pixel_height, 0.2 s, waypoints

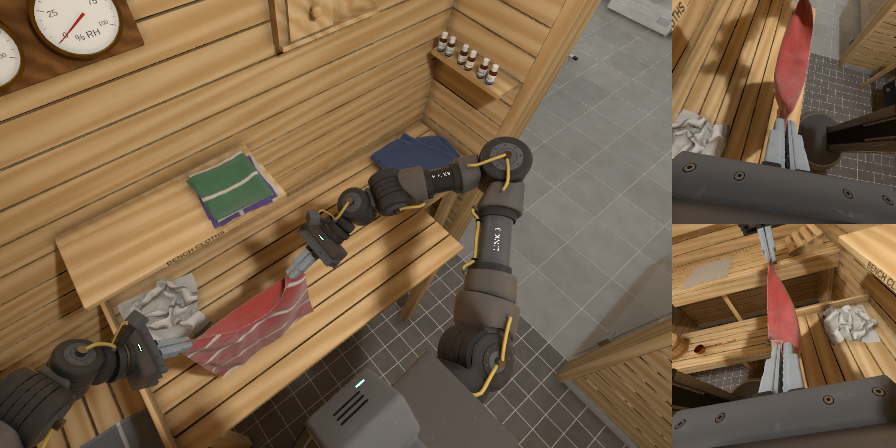R -81 793 370, -69 50 -53, -61 0 79, 2. L -293 790 205, 51 76 39, 61 0 -79, 2. Base. Camera 1189, 2 85 53, 100 -2 0

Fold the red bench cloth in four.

R293271396500500500498 L183344399500500500498 B500500500
